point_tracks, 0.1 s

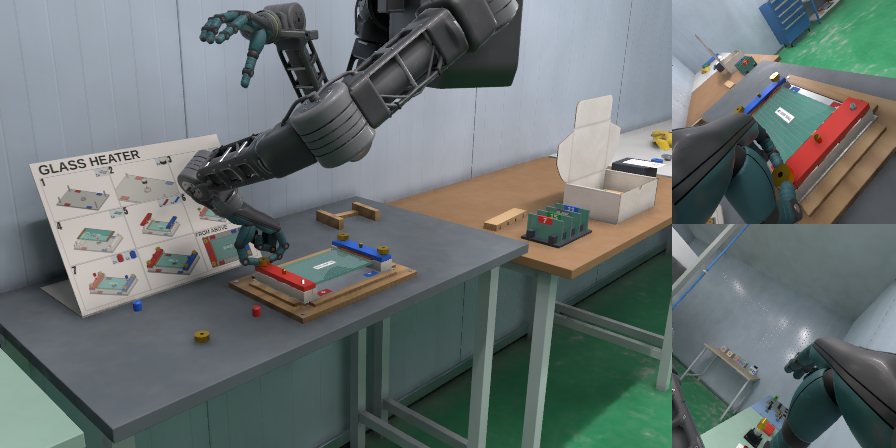R -189 -297 1213, -32 87 -38, -31 -48 -82, 96, tips 15 -12 123, 21 106 124, 4 106 125, -13 107 122. L -147 83 1337, 1 95 32, -88 15 -45, 10, tips 19 -30 106, 17 -64 108, 7 -45 63, -10 -43 56. Base. Camera 546, 0 -95 -31
0: (255.1, 10.1, 1.259)
1: (244.3, 80.2, 1.261)
2: (216.5, 36.9, 1.166)
3: (0.015, -0.012, 0.123)
4: (0.021, 0.106, 0.124)
5: (0.004, 0.106, 0.125)
6: (-0.013, 0.107, 0.122)
10: (259.2, 206.9, 1.299)
11: (254.8, 265.6, 1.331)
12: (268.6, 262.9, 1.344)
13: (0.019, -0.030, 0.106)
14: (0.017, -0.064, 0.108)
15: (0.007, -0.045, 0.063)
16: (-0.010, -0.043, 0.056)
base: (0.000, 0.000, 0.000)

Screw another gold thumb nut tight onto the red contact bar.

0: (255.2, 10.2, 1.259)
1: (244.5, 80.3, 1.261)
2: (216.7, 36.9, 1.166)
10: (260.4, 206.3, 1.299)
11: (258.0, 263.7, 1.338)
12: (267.9, 263.7, 1.337)
13: (0.020, -0.046, 0.098)
14: (0.020, -0.050, 0.100)
15: (0.007, -0.044, 0.063)
